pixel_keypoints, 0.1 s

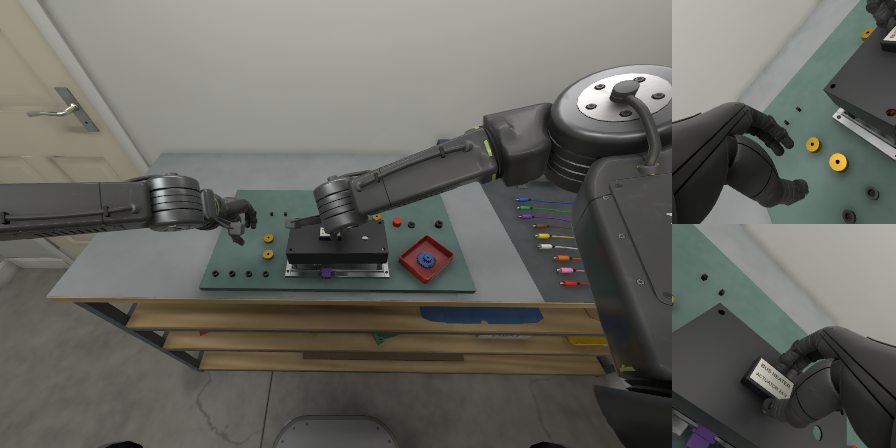R -3 18 569, 1 66 75, 1 -75 66, 24, tips 13 21 104, 20 58 105, 5 58 105, -9 34 48, -18 34 43. L -196 18 557, 0 66 75, -19 74 -65, 34, tips 13 -16 104, 20 -62 106, 5 -63 105, -9 -34 56, -18 -33 50. Base. Head 0 49. Camera 558, 0 -66 -75

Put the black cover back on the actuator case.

R497457521497524527498508509t503527489i498486496m500487494r500500500l500500500 L392449499405523504413499496t500500500i500500500m500501500r500500500l500500500 B500500500 E500500
